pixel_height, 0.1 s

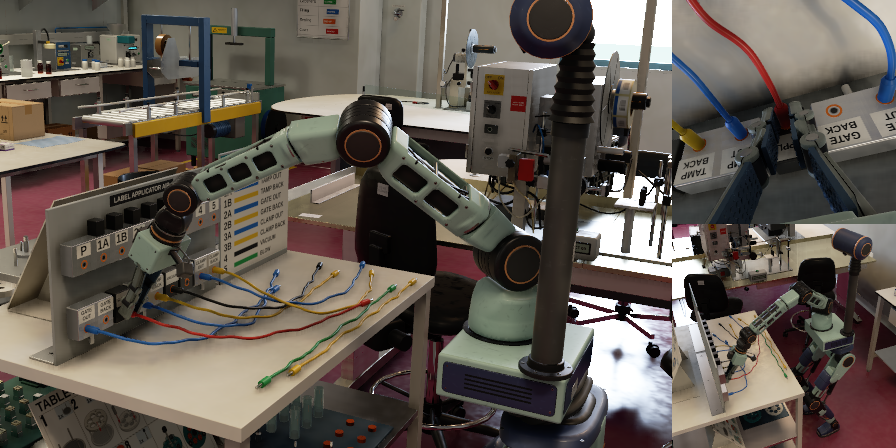R -381 597 1567, -43 87 23, -47 1 -88, 13. Base. Camera 678, 1 26 97, 100 -3 0

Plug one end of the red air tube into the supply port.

R131305079500501499513 B500500500
